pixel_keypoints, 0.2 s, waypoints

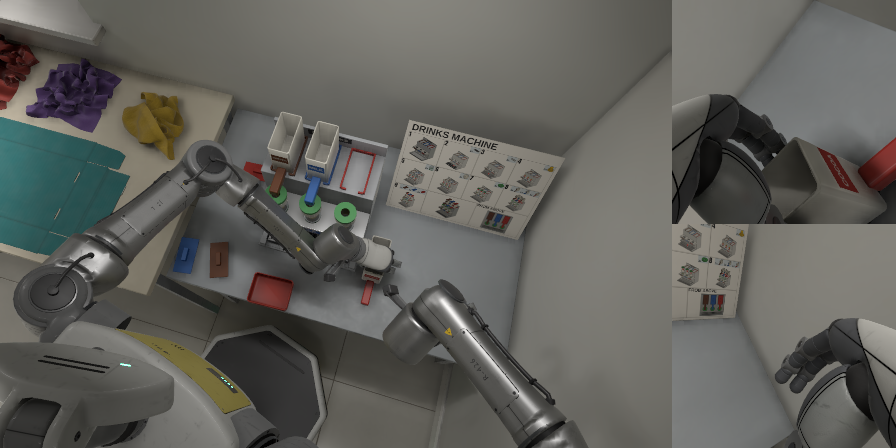R 219 198 915, 0 33 94, 93 -34 12, 66, tips 12 9 134, 26 92 136, 7 92 135, -11 43 71. L 113 106 1204, 7 8 99, -96 -26 9, 57, tips 13 -14 134, 26 -88 136, 7 -87 135, -11 -44 71. Base. Camera 1271, 0 -33 -94

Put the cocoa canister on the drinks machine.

R615625500582649500620625500t500499500i500500500m500500500r500500500 L540555500527550500551559500t501496500i500505500m500505500r500500500 B500500500
